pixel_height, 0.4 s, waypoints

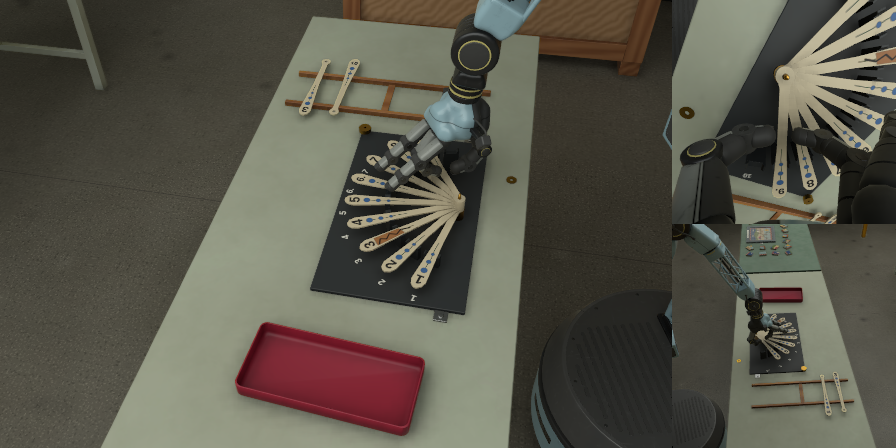R 178 950 1071, -13 99 -5, -95 -14 -29, 19, tips 0 -22 158, 30 125 157, 0 20 160, -30 124 158. Camera 1008, -2 71 70, 100 4 0

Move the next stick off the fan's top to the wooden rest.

R443174050500499500484t500506500i500501500m500490500r500501499
